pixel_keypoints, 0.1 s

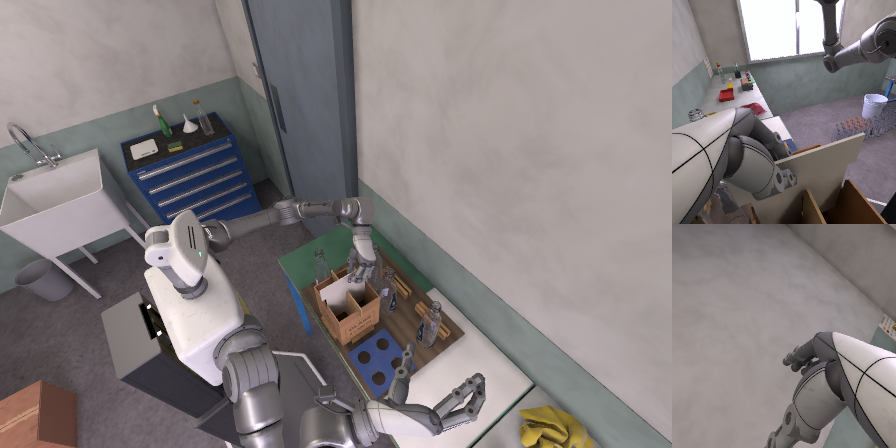R 180 241 519, 63 -61 48, 72 22 -66, 104, tips 9 -10 133, 25 112 135, 7 113 135, -11 113 131. L 52 179 1014, -35 83 44, -48 -56 67, 0, tips 17 -43 134, 25 -58 135, 6 -58 135, -12 -57 131. Base. Camera 1135, -8 -68 -73

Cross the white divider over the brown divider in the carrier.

R567804500572681500640737499r500500500 L528545523513582522516588522t499479491i497515493m500504498r500502499 B500500500
